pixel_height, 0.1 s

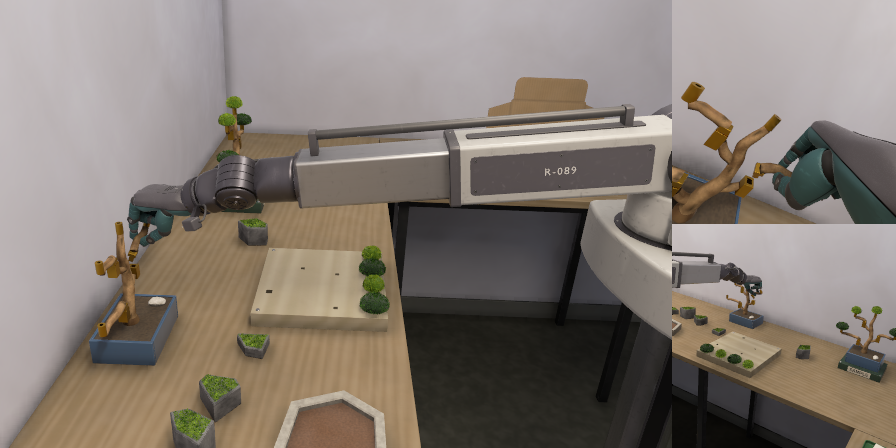R -330 470 929, -42 89 18, -86 -45 26, 0, tips 15 41 121, 16 62 122, 7 33 71, -8 28 65, -17 31 56. Base. Camera 622, 1 42 91, 100 -3 0

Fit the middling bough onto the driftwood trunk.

R141238150501499499500t505529483i506470487m500500500r500500499l500500501 B500500500
